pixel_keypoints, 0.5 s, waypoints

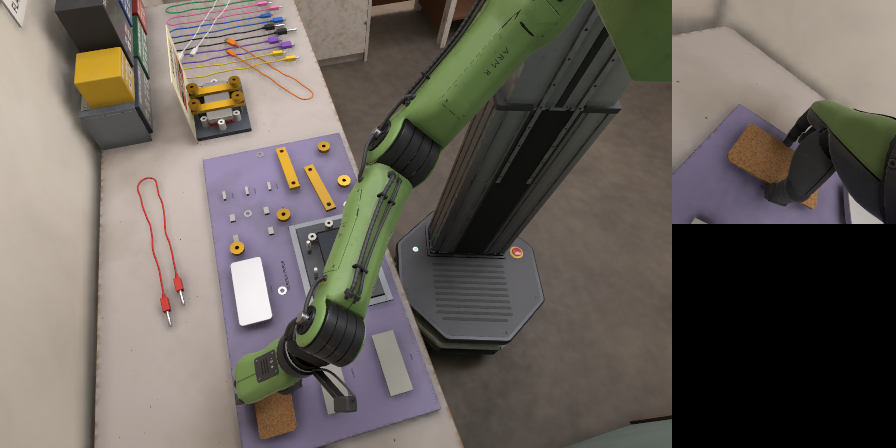R -105 270 653, -1 51 86, -97 22 -14, 36, tips 15 10 124, 15 79 125, 7 43 66, -10 40 58. Base. Camera 728, 1 -51 -86

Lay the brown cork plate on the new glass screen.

R416718409443737423414745427t501509499i501491499m500501497r500501499 B500500500
